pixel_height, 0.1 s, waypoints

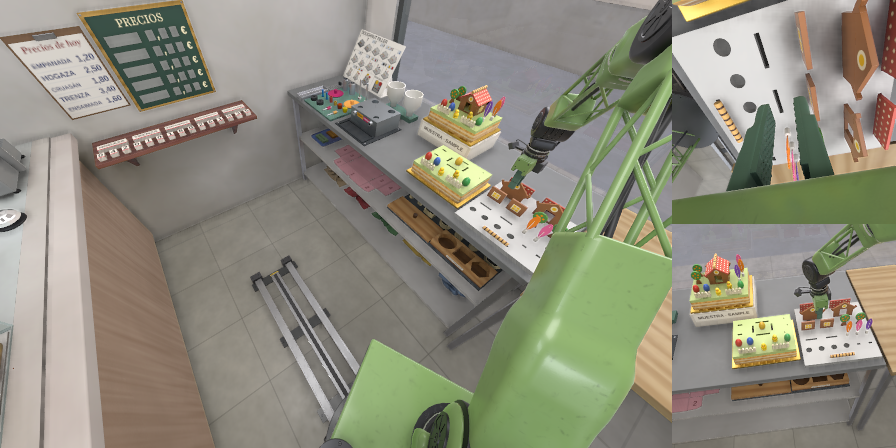R 655 639 676, 3 100 -4, 82 0 57, 21. Camera 761, 0 79 62, 100 0 0

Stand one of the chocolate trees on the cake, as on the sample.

R533196113503501502500
